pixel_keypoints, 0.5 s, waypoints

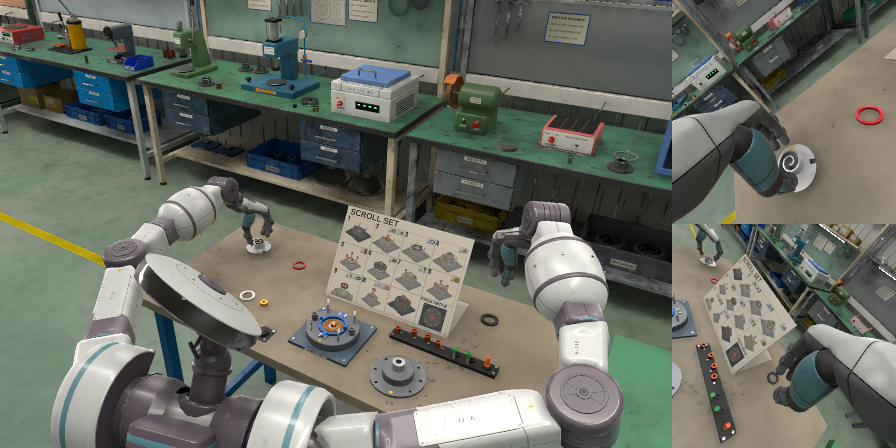R 428 130 1441, 0 87 49, -10 -49 87, 21, tips 22 37 154, 34 79 155, 9 79 155. L -282 42 2019, 1 87 49, -65 38 -66, 52, tips 21 -22 153, 33 -93 154, 9 -94 154. Base. Camera 1104, 0 -87 -50

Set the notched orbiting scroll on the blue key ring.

R671514500668582498660566502t500500500i500500500m500500500 L420480506414531504431517507t500500500i500500500m500500500 B500500500
